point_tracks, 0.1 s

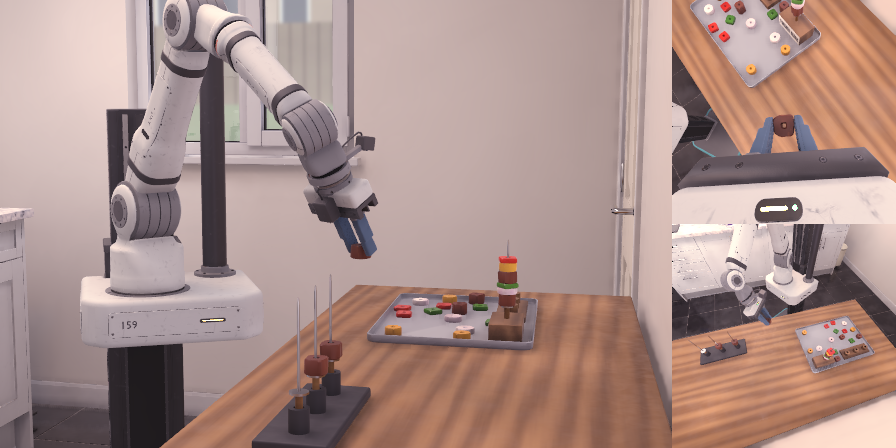R 40 35 1569, 36 81 46, 70 9 -71, 29. Base. Camera 432, 0 -99 -12
0: (333.3, 183.3, 1.514)
1: (349.0, 243.0, 1.586)
2: (370.5, 246.3, 1.551)
base: (0.000, 0.000, 0.000)

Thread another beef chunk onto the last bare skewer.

0: (317.9, 175.9, 1.466)
1: (339.9, 238.4, 1.533)
2: (357.9, 242.2, 1.495)
